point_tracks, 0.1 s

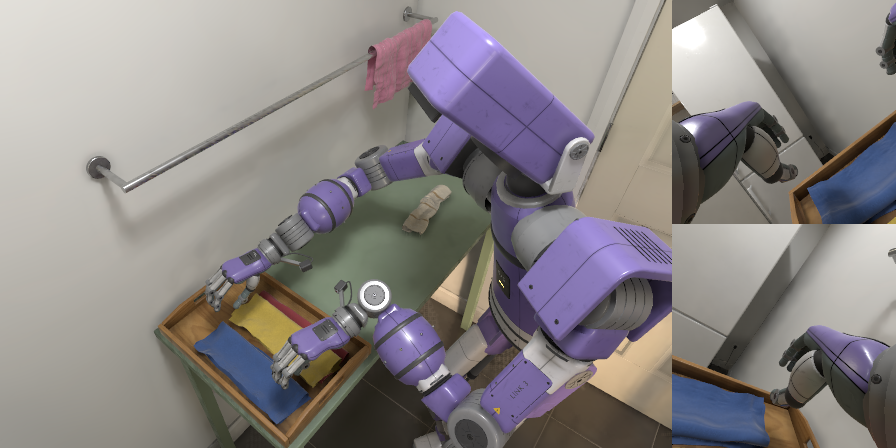R -245 181 1035, -45 84 31, -67 -9 -73, 38, tips 15 20 124, 21 74 125, 4 74 125, -13 73 122. L -94 291 908, -47 82 32, 66 9 75, 37, tips 15 -21 124, 21 -73 125, 4 -73 125, -13 -74 122. Base. Camera 972, -2 -74 -68
0: (247.1, 260.1, 0.998)
1: (237.1, 302.9, 1.056)
2: (215.1, 303.8, 1.013)
3: (0.015, 0.020, 0.124)
4: (0.021, 0.074, 0.125)
5: (0.004, 0.074, 0.125)
6: (-0.013, 0.073, 0.122)
10: (315.5, 325.0, 0.869)
11: (298.0, 368.2, 0.929)
12: (276.5, 372.5, 0.887)
13: (0.015, -0.021, 0.124)
14: (0.021, -0.073, 0.125)
15: (0.004, -0.073, 0.125)
16: (-0.013, -0.074, 0.122)
base: (0.000, 0.000, 0.000)

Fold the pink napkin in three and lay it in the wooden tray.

0: (258.2, 258.5, 0.997)
1: (240.0, 301.6, 1.046)
2: (219.3, 299.1, 1.002)
10: (320.7, 325.3, 0.866)
11: (295.6, 370.2, 0.916)
12: (275.2, 370.9, 0.872)
16: (-0.013, -0.073, 0.121)
